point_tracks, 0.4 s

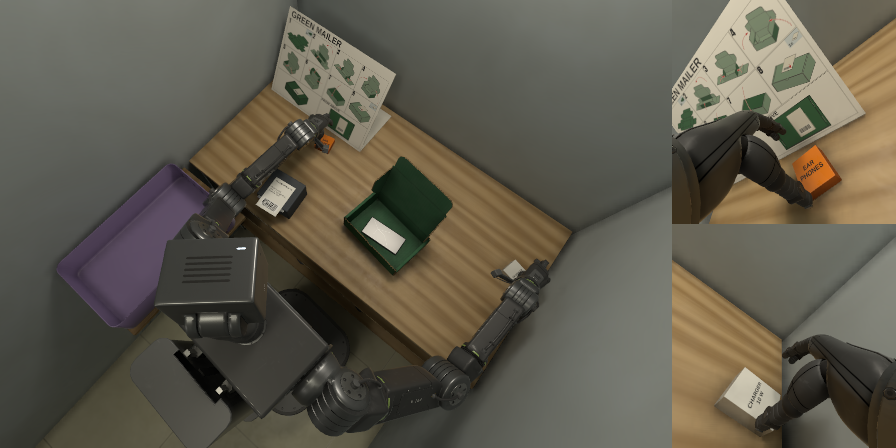R 569 145 1138, 20 16 97, 77 -64 -6, 80, tips 13 -7 104, 20 85 105, 5 86 105, -8 34 55, -18 33 50. L -42 -305 1286, 5 19 98, -43 89 -15, 79, tips 12 7 104, 20 -85 105, 5 -85 106, -8 -33 56, -18 -33 50. Base. Camera 1223, 1 -32 -95
0: (537.9, 270.0, 1.022)
1: (512.0, 281.9, 1.140)
2: (538.4, 260.9, 1.135)
3: (0.013, -0.007, 0.104)
4: (0.020, 0.085, 0.105)
5: (0.005, 0.086, 0.105)
6: (-0.008, 0.034, 0.055)
7: (-0.018, 0.033, 0.050)
10: (319.1, 116.3, 1.168)
11: (316.0, 145.4, 1.278)
12: (328.8, 120.6, 1.293)
13: (0.012, 0.007, 0.104)
14: (0.020, -0.085, 0.105)
15: (0.005, -0.085, 0.106)
16: (-0.008, -0.033, 0.056)
17: (-0.018, -0.033, 0.050)
base: (0.000, 0.000, 0.000)

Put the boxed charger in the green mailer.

0: (532.7, 268.7, 1.068)
1: (505.3, 283.2, 1.181)
2: (529.2, 263.0, 1.188)
10: (319.2, 116.4, 1.169)
11: (316.1, 145.5, 1.279)
12: (328.9, 120.6, 1.294)
13: (0.012, 0.007, 0.105)
16: (-0.008, -0.034, 0.055)
